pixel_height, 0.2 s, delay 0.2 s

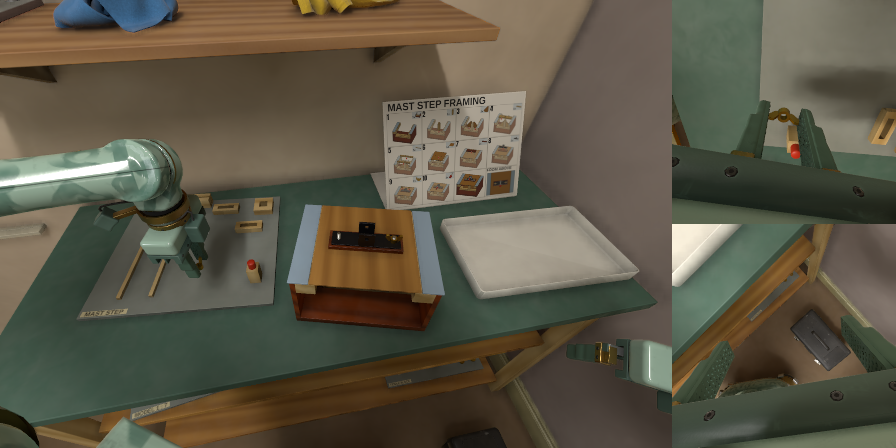R 413 448 146, 14 91 40, 94 0 -34, 110. L -255 438 323, 0 100 1, 3 -1 100, 29. Base. Head 20 46. Camera 551, 0 72 69, 100 0 0

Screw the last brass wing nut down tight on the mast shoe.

R621366103500500500500 L245245149500515500498 B500500500
